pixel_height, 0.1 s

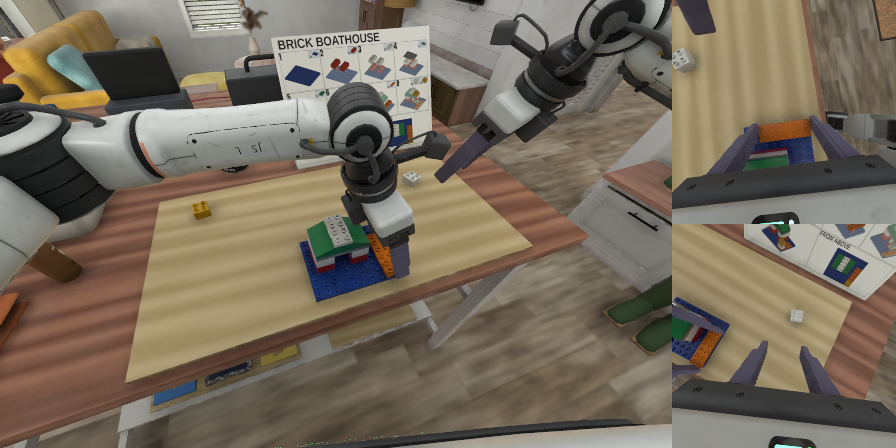R 228 284 398, -23 93 30, 79 -1 62, 60. L 95 368 269, 28 96 9, 32 0 -95, 95. Base. Camera 405, 0 75 67, 100 0 0

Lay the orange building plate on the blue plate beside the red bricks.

R453167120500500500500 L386251022499500501490 B500500500
